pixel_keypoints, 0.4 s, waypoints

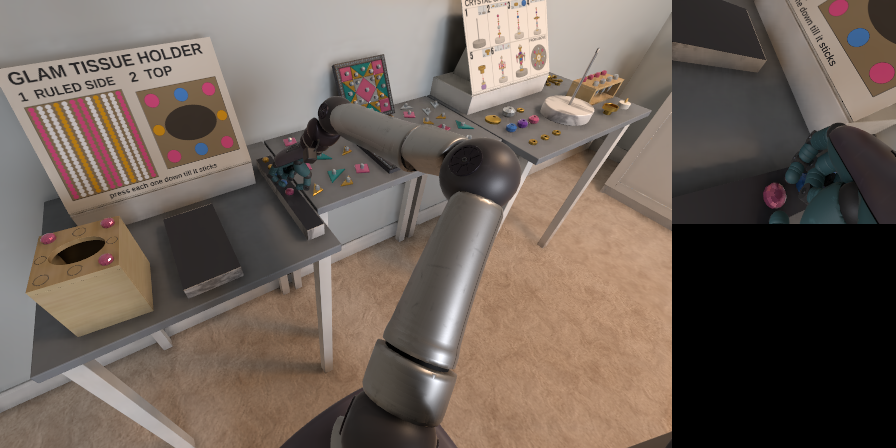R -113 -90 843, -1 71 71, -97 -18 17, 14, tips 17 26 107, 17 68 108, 6 44 74, -10 40 66, -22 39 60. Base. Camera 578, 0 -70 -71

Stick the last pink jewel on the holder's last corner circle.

R448391509458453509449451507t500500500i500500500m500500500r500500500l500500500 B500500500
